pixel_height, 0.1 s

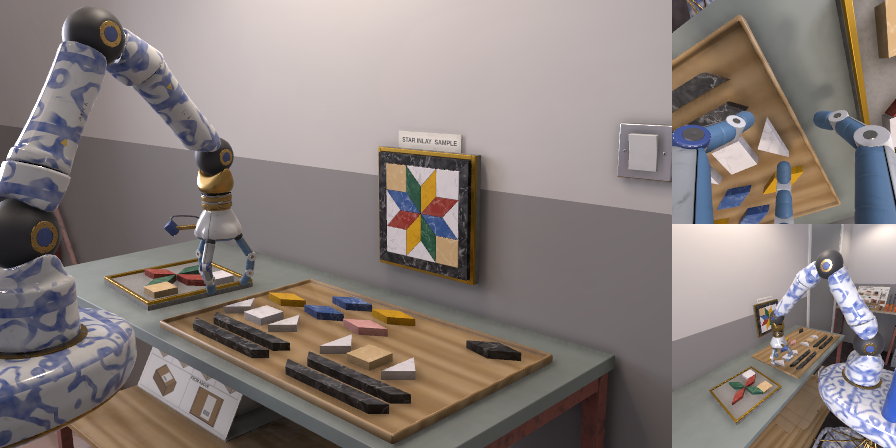R -241 424 1406, -1 100 0, 26 0 96, 73, tips 0 -45 147, 39 22 147, -39 22 146. Base. Camera 491, -1 22 98, 100 2 0

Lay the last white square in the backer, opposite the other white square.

R244289058499538499501i500500500m500500500 B500500500
